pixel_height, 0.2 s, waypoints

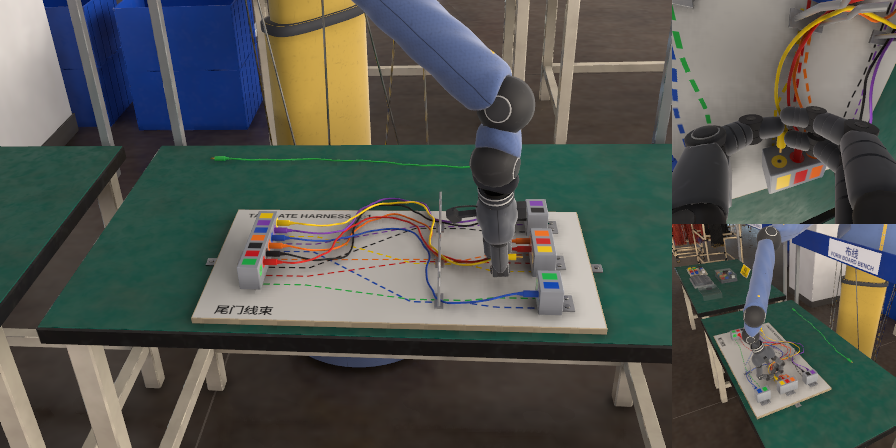R 248 838 1213, 12 93 35, 8 -36 93, 0, tips 0 -11 161, 15 5 159, -15 11 161. Base. Camera 882, -3 52 85, 100 6 0

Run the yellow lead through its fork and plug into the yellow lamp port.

R509256043500500500500t500511492i500496498m500489495 B500500500
